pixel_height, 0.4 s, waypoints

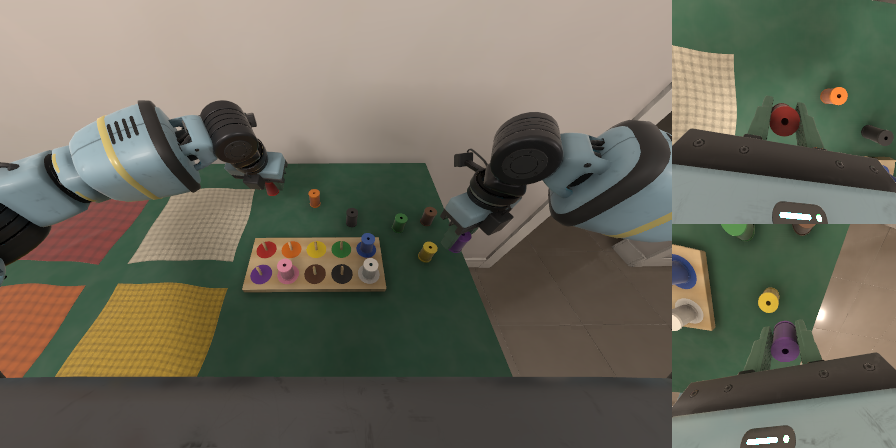R 243 377 257, 0 100 1, 91 0 41, 30. L -159 380 424, 5 90 43, 99 1 -13, 29. Base. Head 0 52. Camera 479, 0 79 62, 100 0 0

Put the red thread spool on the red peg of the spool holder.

R455238102500500500497 L258226096499502500497 B500500500
